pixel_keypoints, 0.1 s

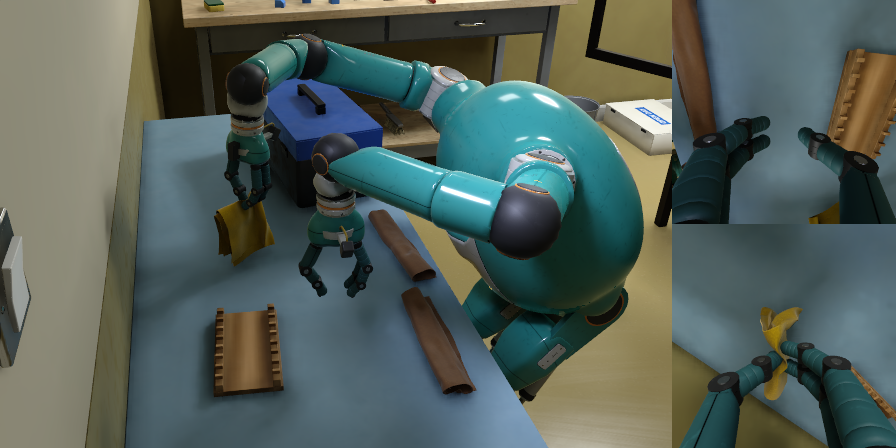R -171 -49 1342, -7 83 55, 81 36 -46, 0, tips 0 -10 146, 12 4 147, -12 5 147. L 0 103 1151, 0 86 51, -98 9 -15, 30, tips 0 24 145, 12 -23 147, -12 -23 147. Base. Camera 788, 0 -86 -51

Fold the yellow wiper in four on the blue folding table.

R405379499399459498407463500t500522488i500484492m500481490 L499498500t500500500i500501500m500500500
